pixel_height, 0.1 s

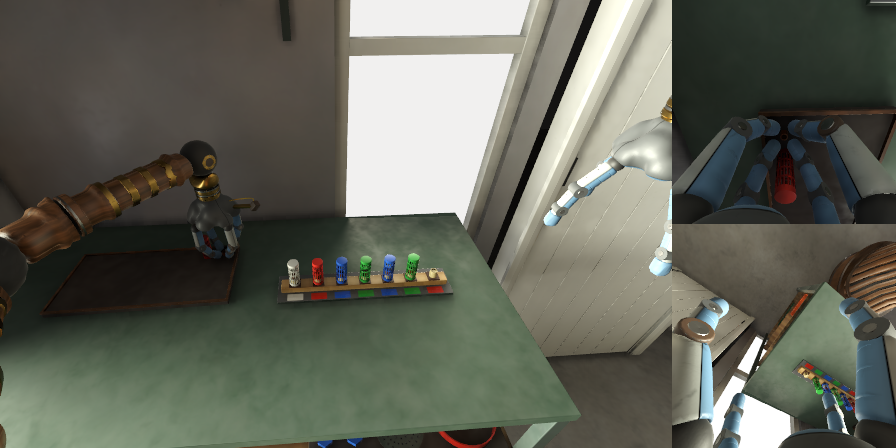R 497 344 456, 0 100 0, -99 0 10, 195, tips 0 -110 179, 109 0 179, 0 109 179, -109 0 179. L -320 619 693, 0 100 0, 75 0 -66, 24, tips 0 22 179, 21 0 179, 0 -22 179, -21 0 179. Base. Camera 655, 0 61 79, 100 0 0

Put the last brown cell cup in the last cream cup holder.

R618220311500500500500t500500500m500500500r500500500 L223249031500500500499t500500500i501500500m500500500r499500500 B500500500
